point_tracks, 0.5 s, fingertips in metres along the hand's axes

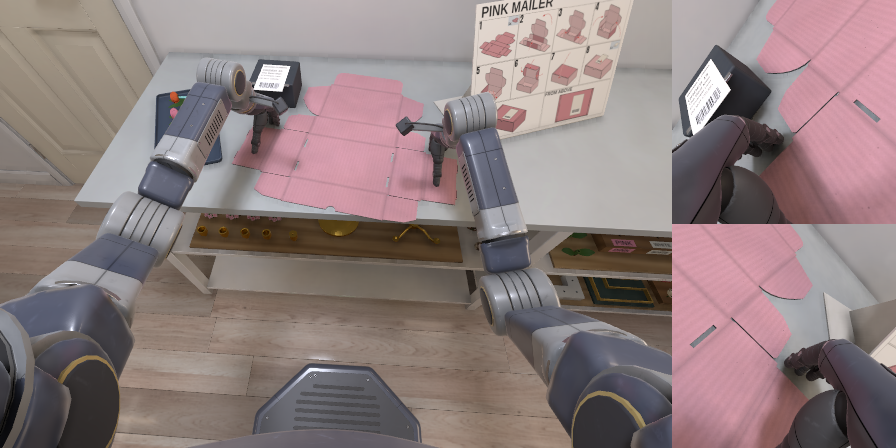R 238 -145 739, 9 59 80, 13 -81 58, 96, tips 15 -12 123, 21 106 124, 4 106 125, -13 107 122, -28 104 102. L -182 -230 792, -12 55 83, -32 77 -56, 96, tips 15 12 123, 21 -106 124, 4 -106 125, -13 -107 122, -28 -104 102. Base. Camera 564, 0 -53 -85
0: (443.7, 119.5, 0.643)
1: (435.7, 180.1, 0.705)
2: (433.0, 146.5, 0.772)
3 thumb: (0.015, -0.012, 0.123)
4 index: (0.021, 0.106, 0.124)
5 middle: (0.004, 0.106, 0.125)
6 ring: (-0.013, 0.107, 0.122)
7 little: (-0.028, 0.104, 0.102)
10: (260.9, 91.6, 0.693)
11: (253.9, 147.9, 0.760)
12: (274.1, 120.6, 0.825)
13 thumb: (0.015, 0.012, 0.123)
14 index: (0.021, -0.106, 0.124)
15 middle: (0.004, -0.106, 0.125)
16 ring: (-0.013, -0.107, 0.122)
17 little: (-0.028, -0.104, 0.102)
base: (0.000, 0.000, 0.000)

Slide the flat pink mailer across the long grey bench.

0: (446.5, 128.5, 0.629)
1: (439.8, 189.8, 0.690)
2: (434.5, 155.3, 0.759)
10: (257.0, 105.2, 0.669)
11: (250.9, 162.8, 0.734)
12: (270.5, 133.6, 0.800)
